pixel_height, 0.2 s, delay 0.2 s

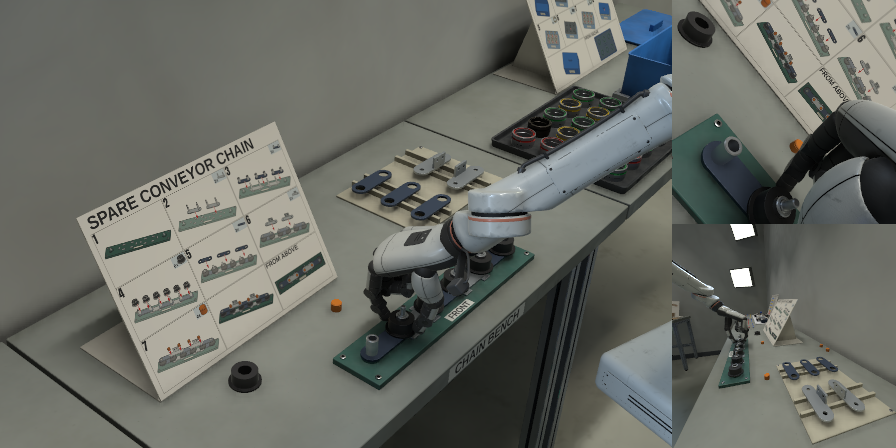R 135 921 1165, 6 99 15, -89 -2 46, 22, tips 22 37 176, 22 97 178, 9 64 89, -14 61 79, -31 59 72. Base. Camera 968, 2 54 84, 100 -3 0

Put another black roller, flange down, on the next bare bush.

R401316047500500500509t500493500i500506500m500498509r500498505l500498505 B500500500
